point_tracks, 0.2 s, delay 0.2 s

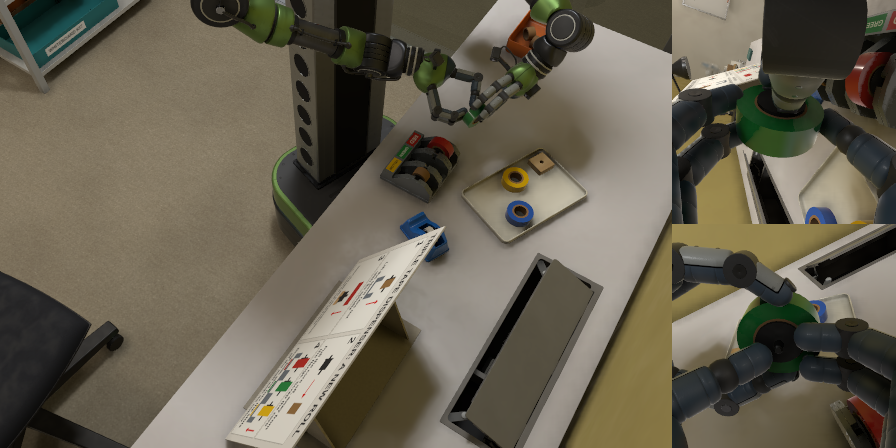R 272 -224 1302, 64 75 -16, -77 63 -12, 14, tips 0 -16 128, 12 14 129, -12 16 130. L 286 -219 1300, -76 63 -12, 1 20 98, 42, tips 0 30 144, 12 -34 146, -12 -24 146. Base. Camera 1127, 0 -53 -85
0: (430.7, 69.1, 1.321)
1: (476.5, 106.5, 1.304)
2: (464.0, 116.8, 1.300)
3: (0.000, -0.016, 0.128)
4: (0.012, 0.014, 0.129)
5: (-0.012, 0.016, 0.130)
10: (520.6, 77.6, 1.315)
11: (474.0, 119.4, 1.331)
12: (480.2, 108.2, 1.270)
13: (0.000, 0.030, 0.144)
14: (0.012, -0.034, 0.146)
15: (-0.012, -0.024, 0.146)
base: (0.000, 0.000, 0.000)

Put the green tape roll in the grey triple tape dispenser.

0: (425.2, 61.3, 1.327)
1: (477.9, 91.9, 1.311)
2: (452.6, 113.6, 1.304)
3: (0.000, -0.032, 0.130)
4: (0.012, 0.036, 0.131)
5: (-0.012, 0.027, 0.130)
10: (518.9, 84.6, 1.291)
11: (467.5, 121.3, 1.318)
12: (467.3, 111.7, 1.274)
13: (0.000, 0.019, 0.142)
14: (0.012, -0.018, 0.143)
15: (-0.012, -0.026, 0.147)
